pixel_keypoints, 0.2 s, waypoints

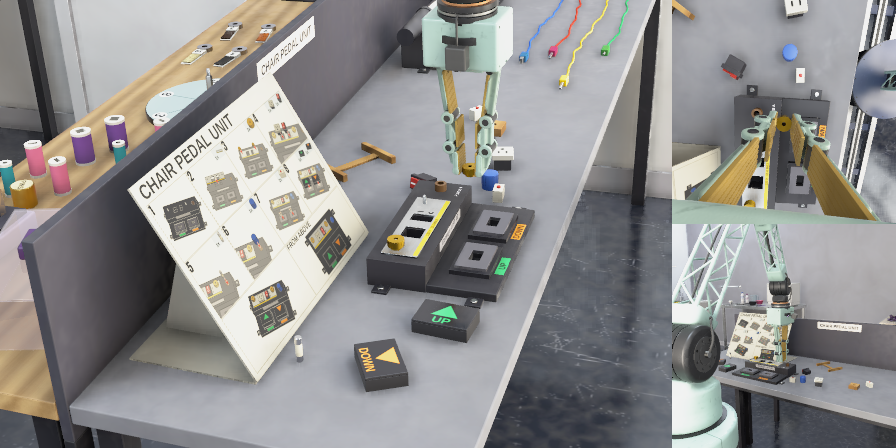R 213 -104 1776, 7 88 48, 91 14 -39, 23. Camera 864, -6 -88 -47

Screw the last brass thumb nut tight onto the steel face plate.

R590311489585417484597416494
